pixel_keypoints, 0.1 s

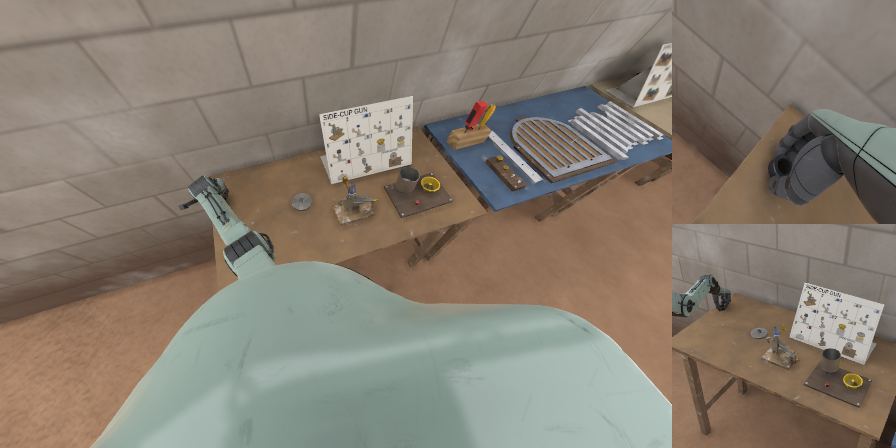R -503 -91 987, 0 49 87, -42 -79 45, 30, tips 20 31 149, 31 80 150, 8 81 150, -13 49 74. Base. Camera 832, 0 -49 -87

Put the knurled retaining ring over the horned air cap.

R372442500387472503385463497t501517496i499490498m500491497r500501497 B500500500
